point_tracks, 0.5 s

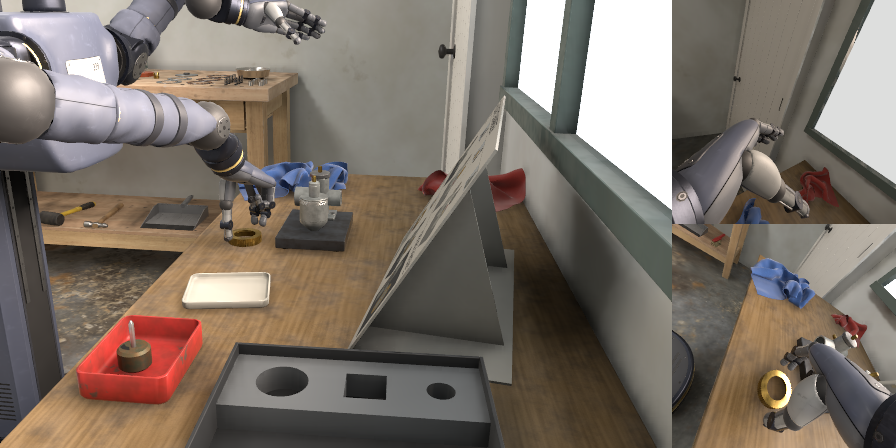R -162 2 1093, -1 94 34, 47 -29 83, 75, tips 15 2 125, 24 91 126, 6 92 126, -10 40 66, -22 39 60. L -58 -404 1299, 82 56 -8, -41 50 -76, 96, tips 15 12 123, 21 -106 124, 4 -106 125, -13 -107 122, -28 -104 102. Base. Camera 396, 1 -94 -33
0: (240.4, 158.0, 1.053)
1: (226.6, 232.4, 1.054)
2: (258.6, 216.8, 1.132)
3: (0.015, 0.002, 0.125)
4: (0.024, 0.091, 0.126)
5: (0.006, 0.092, 0.126)
6: (-0.010, 0.040, 0.066)
7: (-0.022, 0.039, 0.060)
10: (261.0, 0.3, 1.308)
11: (294.8, 38.4, 1.255)
12: (319.5, 23.7, 1.343)
13: (0.015, 0.012, 0.123)
14: (0.021, -0.106, 0.124)
15: (0.004, -0.106, 0.125)
16: (-0.013, -0.107, 0.122)
17: (-0.028, -0.104, 0.102)
base: (0.000, 0.000, 0.000)

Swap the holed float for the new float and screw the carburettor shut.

0: (240.7, 166.8, 1.058)
1: (227.0, 240.9, 1.059)
2: (259.0, 224.6, 1.138)
5: (0.006, 0.091, 0.126)
7: (-0.021, 0.039, 0.060)
